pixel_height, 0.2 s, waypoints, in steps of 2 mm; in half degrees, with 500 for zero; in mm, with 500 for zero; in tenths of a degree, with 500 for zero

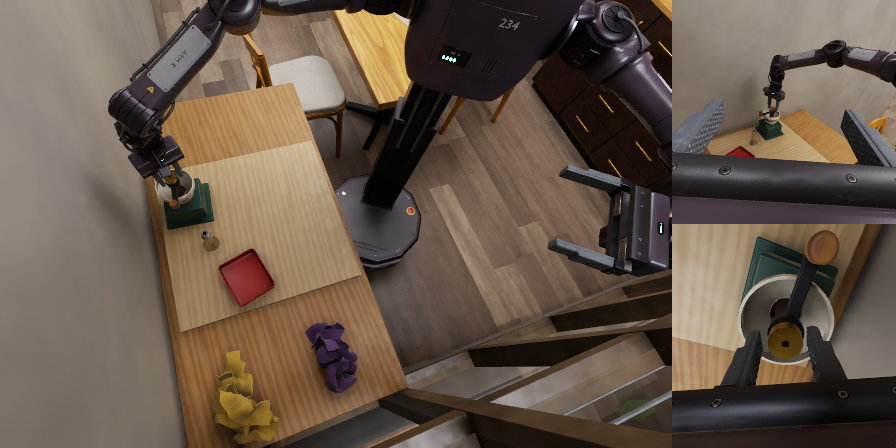R -363 839 481, 0 100 0, -77 0 -64, 41. L 369 390 207, -93 7 36, 35 -7 93, 110. Base. Camera 1852, 10 91 39, 99 -11 0

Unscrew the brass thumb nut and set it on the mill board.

R169176506500522500500 L565207731500500500500 B500500500
